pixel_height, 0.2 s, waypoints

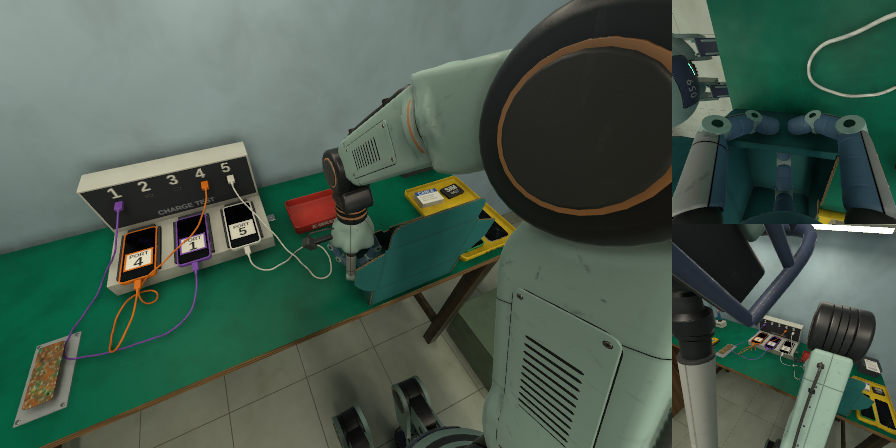R 39 521 334, 6 99 -14, 12 14 98, 14, tips 0 -15 133, 12 7 133, -14 8 133. Base. Camera 558, 0 74 67, 100 0 0

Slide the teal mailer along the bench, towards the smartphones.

R344271037500500500486t500500499i496498498m504497498 B500500500
